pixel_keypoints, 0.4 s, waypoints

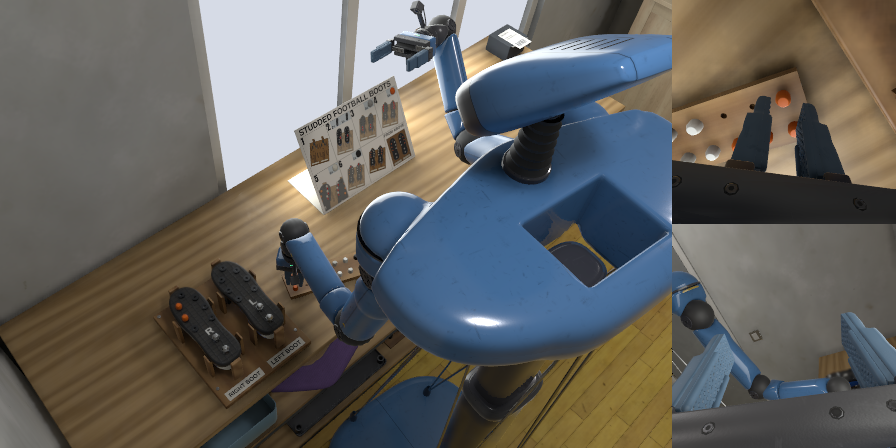R 136 -396 1512, -63 51 -59, -77 -34 54, 94. L -117 160 1798, -4 62 78, -99 -13 5, 25. Base. Camera 2388, 4 -61 -79

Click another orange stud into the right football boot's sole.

R582229500 L458557518451589517466592517
